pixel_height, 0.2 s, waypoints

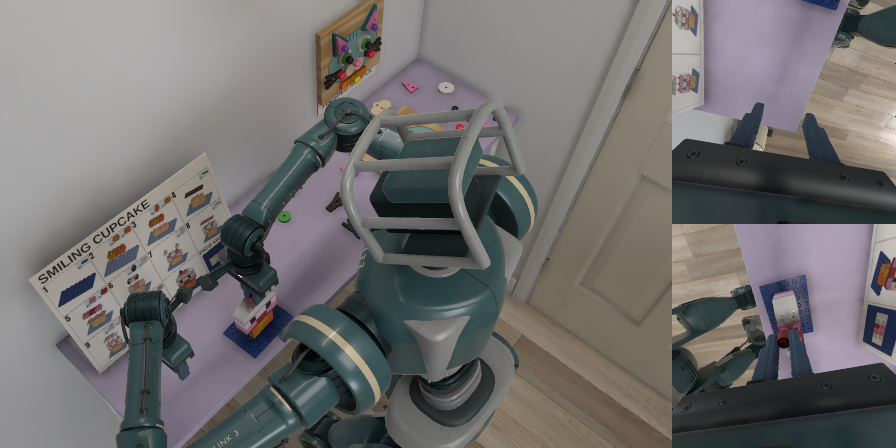R -162 1169 678, 0 100 0, -78 0 63, 14. L -305 1174 531, 0 100 0, 78 -1 -63, 50. Base. Camera 1322, 0 81 59, 100 0 0

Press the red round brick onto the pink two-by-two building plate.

R252294152500500500486 L172363147
